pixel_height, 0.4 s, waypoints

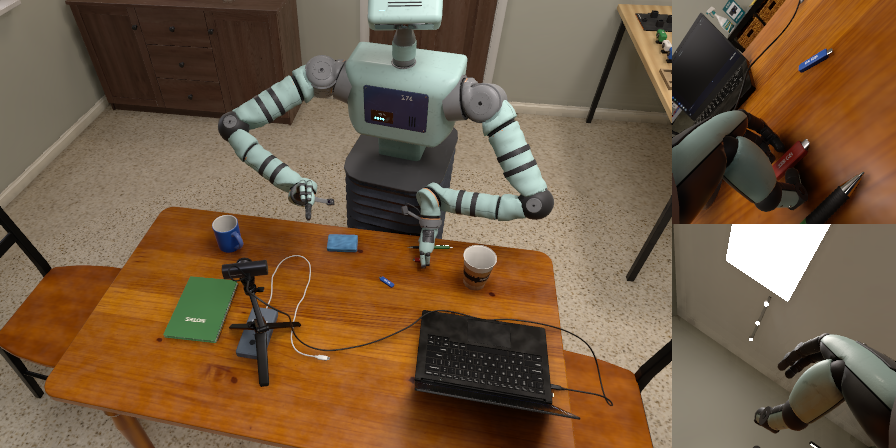R -101 819 912, 8 -1 -100, 2 -100 1, 48, tips 12 9 104, 18 69 105, 3 70 106. L 222 1154 1018, 0 100 -1, 11 1 99, 14, tips 14 -21 91, 14 -57 91, 5 -37 62. Base. Camera 1151, -3 69 72, 100 4 0

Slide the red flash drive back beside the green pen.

R307206332500500500501t500500500i500500500m500500500 L422261000500500500493t500495500i500505500m500500501 B500500500
